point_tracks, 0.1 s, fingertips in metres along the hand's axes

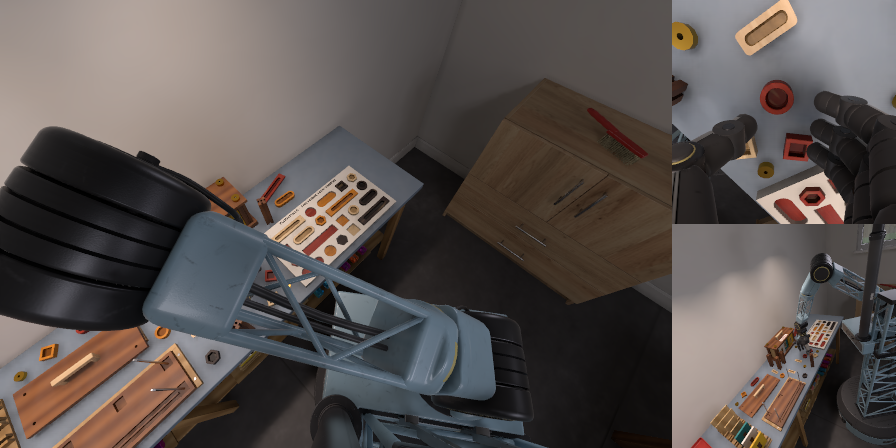R -278 179 903, 1 48 88, -19 -86 47, 54, tips 0 -40 176, 30 38 178, 0 38 179, -30 38 178. Base. Camera 1724, 0 -49 -87
0: (235.9, 266.3, 0.797)
1: (248.2, 290.6, 0.885)
2: (247.1, 268.4, 0.920)
3 thumb: (0.000, -0.040, 0.176)
4 index: (0.030, 0.038, 0.178)
5 middle: (0.000, 0.038, 0.179)
6 ring: (-0.030, 0.038, 0.178)
base: (0.000, 0.000, 0.000)

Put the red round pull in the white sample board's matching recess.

0: (232.9, 271.7, 0.802)
1: (244.6, 295.5, 0.890)
2: (244.6, 273.0, 0.925)
3 thumb: (0.000, -0.039, 0.176)
4 index: (0.030, 0.037, 0.178)
5 middle: (0.000, 0.037, 0.178)
